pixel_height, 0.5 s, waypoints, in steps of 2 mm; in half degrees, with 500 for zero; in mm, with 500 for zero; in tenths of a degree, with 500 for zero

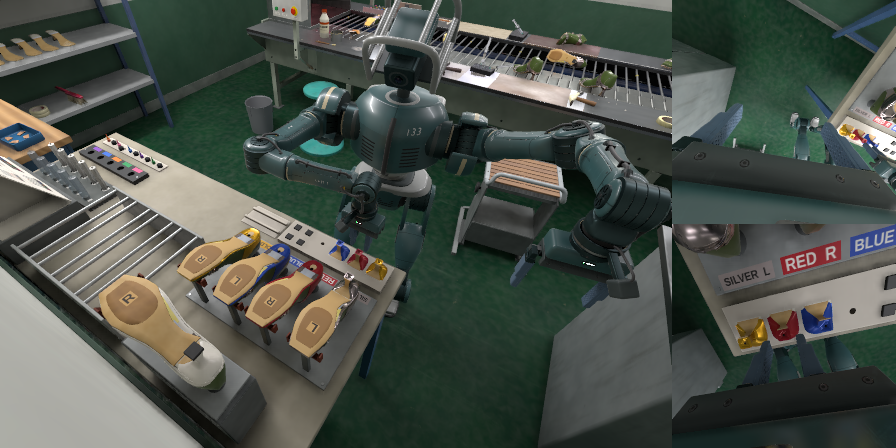R 88 714 603, 0 100 -1, -85 0 53, 34. L 400 493 317, 0 100 0, -94 0 35, 110. Base. Camera 1620, 2 72 69, 100 -3 0

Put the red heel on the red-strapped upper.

R358252430 L550288563 B500500500
